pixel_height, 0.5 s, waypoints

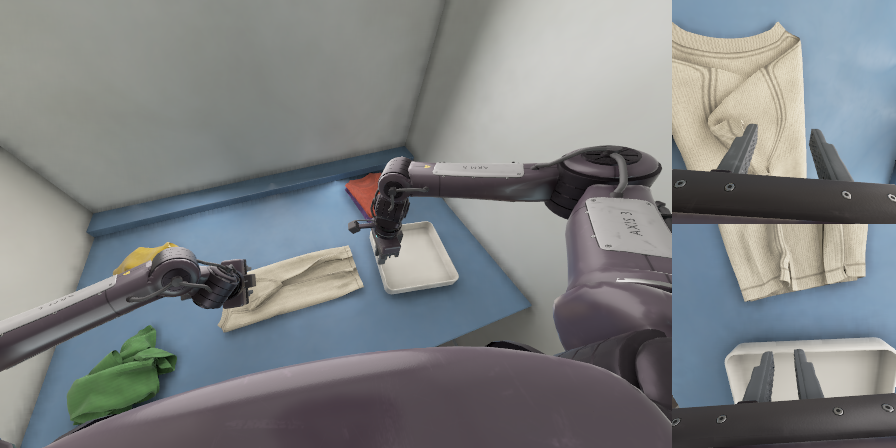R 133 603 322, 1 99 -10, -16 10 98, 21. L -255 617 252, -7 90 43, -14 -43 89, 55. Base. Camera 690, 0 81 59, 100 0 0

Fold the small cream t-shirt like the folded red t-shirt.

R379256087 L246280073 B499500466
